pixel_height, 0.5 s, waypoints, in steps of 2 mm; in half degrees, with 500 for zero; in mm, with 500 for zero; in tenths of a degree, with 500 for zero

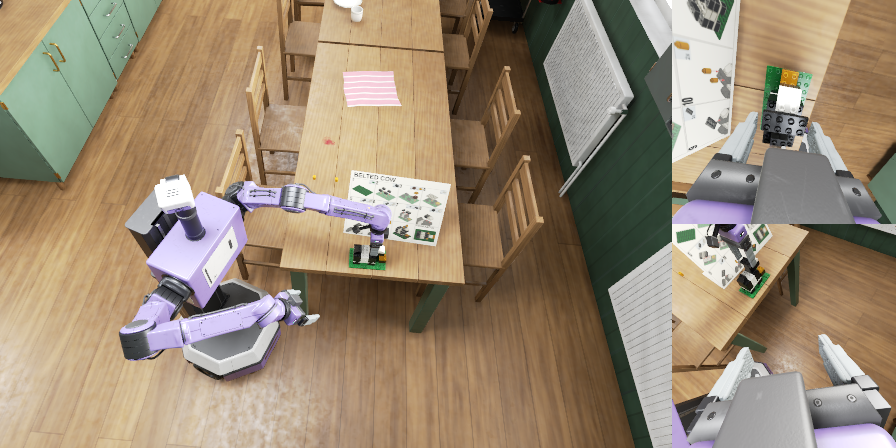R -48 1339 552, 51 76 40, 61 0 -79, 94. L 221 1552 915, 0 100 0, -6 0 -100, 72. Base. Camera 2431, 3 84 55, 100 -4 0

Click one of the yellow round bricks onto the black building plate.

R304305546 L354227451501500500464 B500500500
